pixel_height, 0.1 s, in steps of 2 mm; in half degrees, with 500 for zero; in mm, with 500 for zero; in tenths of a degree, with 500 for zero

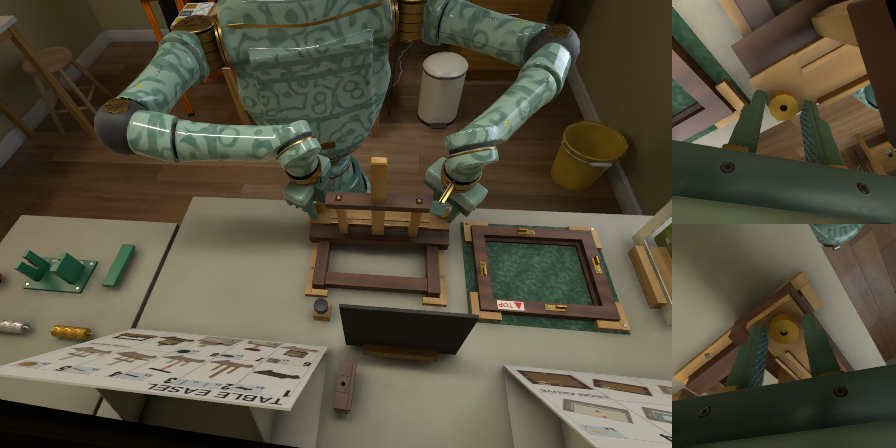R -92 646 512, 7 99 12, 50 -14 85, 33. L 182 645 481, -4 99 14, -66 -13 74, 33. Base. Camera 1584, -6 81 58, 100 8 0

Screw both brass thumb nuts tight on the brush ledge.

R317205469496446494500 L443209470502446492500 B500500500
